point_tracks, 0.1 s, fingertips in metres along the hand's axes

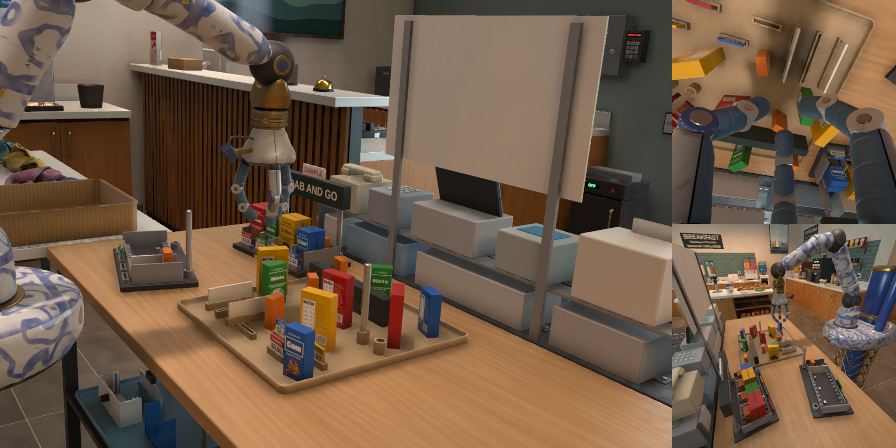R -120 -17 1188, -7 96 26, -36 -27 89, 29, tips 0 -23 147, 20 11 147, -19 11 147. Base. Camera 491, 5 -97 -25
0: (267.8, 143.5, 1.156)
1: (269.0, 216.9, 1.166)
2: (261.2, 209.5, 1.210)
3 thumb: (0.000, -0.023, 0.147)
4 index: (0.020, 0.011, 0.147)
5 middle: (-0.019, 0.011, 0.147)
base: (0.000, 0.000, 0.000)

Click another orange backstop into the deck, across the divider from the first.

0: (278.9, 170.4, 1.150)
1: (280.5, 244.0, 1.160)
2: (272.3, 235.7, 1.204)
4 index: (0.020, 0.011, 0.146)
5 middle: (-0.019, 0.011, 0.146)
